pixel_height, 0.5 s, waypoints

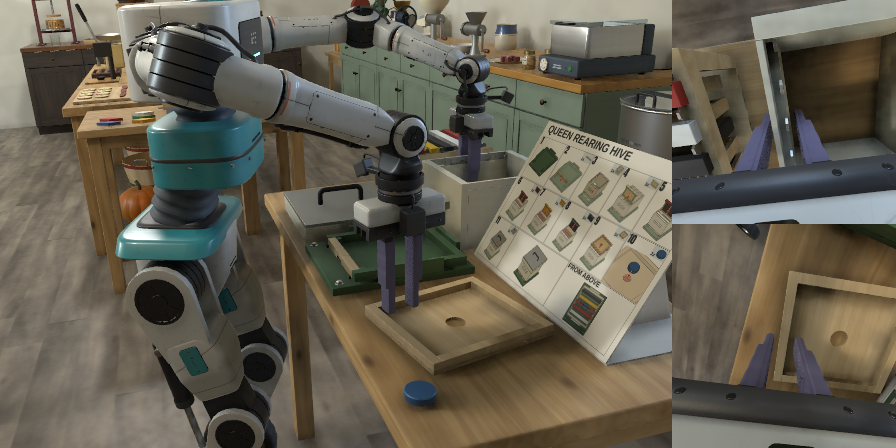R 80 455 868, 0 100 0, 90 0 44, 30. L 295 446 1440, 0 100 0, 27 1 -96, 32. Base. Camera 529, -1 35 94, 100 4 0

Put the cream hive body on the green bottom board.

R399300074 L467185072500500500468 B500500500
